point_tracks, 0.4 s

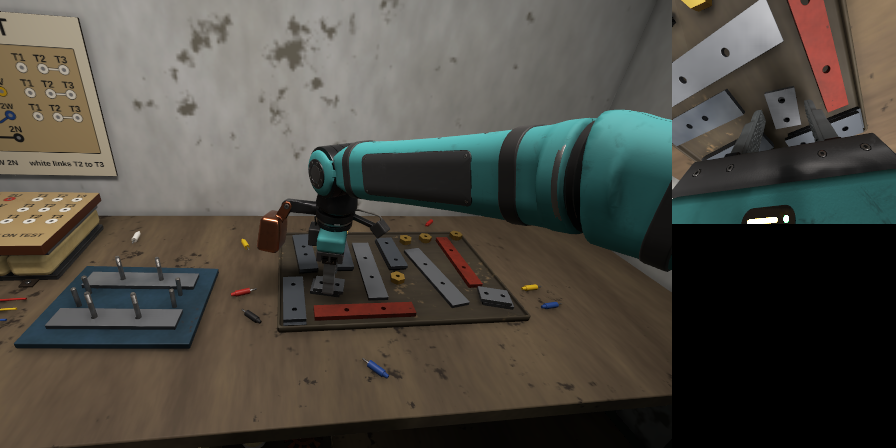R -11 105 690, -7 87 49, -11 48 -87, 56. Camera 465, 7 -87 -48
0: (333.5, 223.2, 0.632)
1: (331.5, 265.0, 0.723)
2: (326.8, 288.4, 0.657)

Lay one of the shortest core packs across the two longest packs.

0: (332.8, 227.8, 0.636)
1: (331.3, 268.6, 0.728)
2: (326.3, 292.3, 0.662)
